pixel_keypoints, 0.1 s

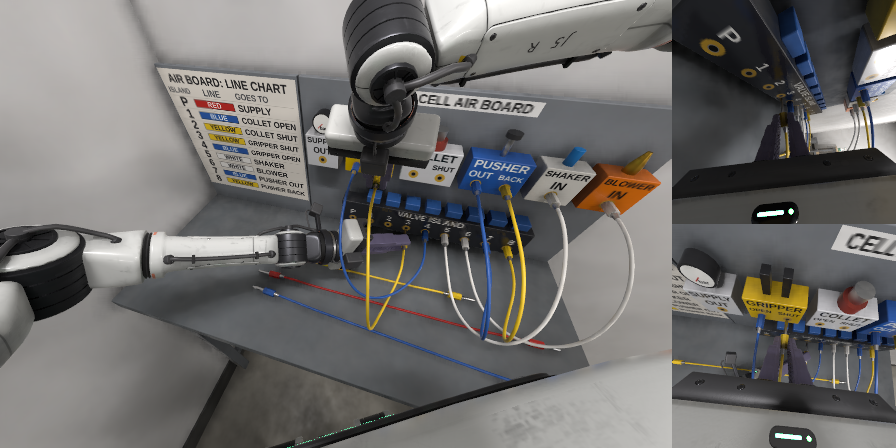R 76 -81 426, 15 21 97, 96 20 -19, 13. L 150 43 530, 91 -1 41, 33 -57 -75, 13. Base. Head -13 47. Camera 484, 0 -68 -73

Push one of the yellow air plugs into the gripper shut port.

R543377519536428511546431517 L519525512565519521562525502 B500500500
